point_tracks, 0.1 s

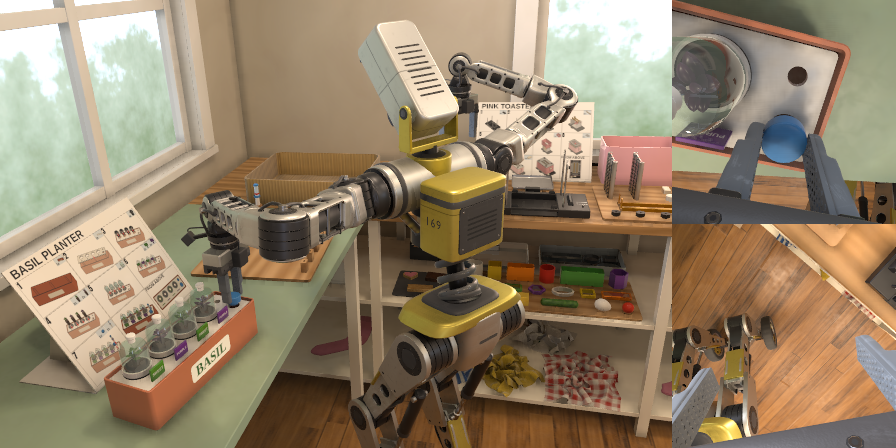R 361 -258 1762, 5 92 39, 81 -27 52, 110. L -232 155 1336, 6 92 38, 42 -37 83, 33. Base. Camera 1583, -6 -92 -39
0: (458.3, 95.0, 1.715)
1: (441.4, 140.0, 1.728)
2: (472.4, 131.7, 1.795)
10: (224.3, 243.5, 1.290)
11: (237.8, 286.9, 1.358)
12: (224.6, 297.8, 1.314)
base: (0.000, 0.000, 0.000)

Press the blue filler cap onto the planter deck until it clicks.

10: (224.9, 247.8, 1.293)
11: (234.5, 293.8, 1.349)
12: (229.1, 298.3, 1.331)
